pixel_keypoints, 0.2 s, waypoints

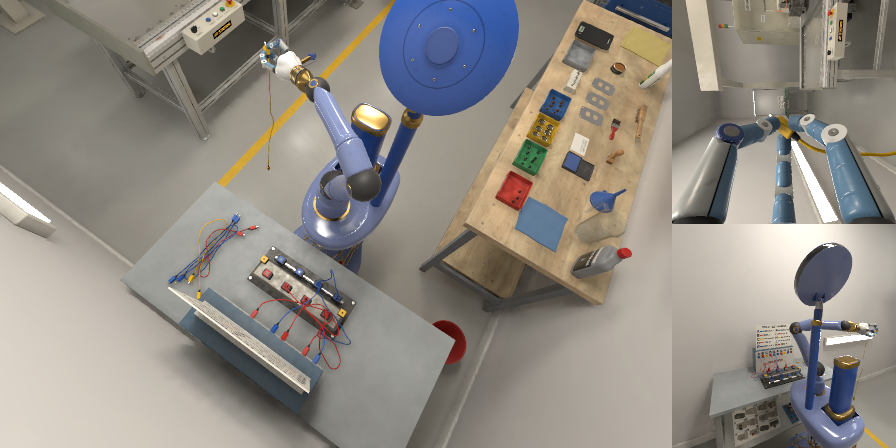R -219 -564 1029, -66 -66 37, -35 70 62, 13, tips 0 -14 146, 13 7 147, -13 8 147. Base. Camera 1315, 7 -38 -92

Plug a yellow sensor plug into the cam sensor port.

R455269500434238504432247496t500500500i493499497m506499498
